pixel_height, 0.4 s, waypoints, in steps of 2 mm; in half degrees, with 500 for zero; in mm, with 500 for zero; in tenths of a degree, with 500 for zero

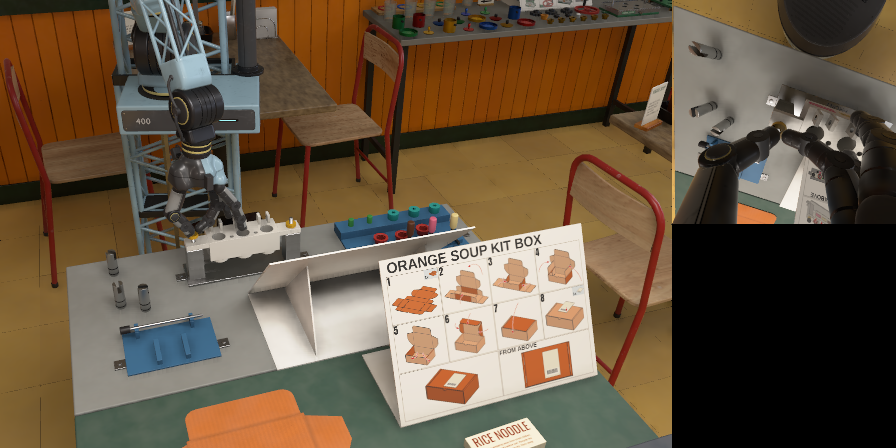R -275 850 1264, -7 100 -5, 81 8 57, 1, tips 0 -17 174, 30 95 176, 0 7 173, -30 95 176. Base. Camera 1786, 2 55 83, 100 -3 0

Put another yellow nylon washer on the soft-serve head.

R195222472501500498503t500499501i500523487m500508503r500522487 B500500500
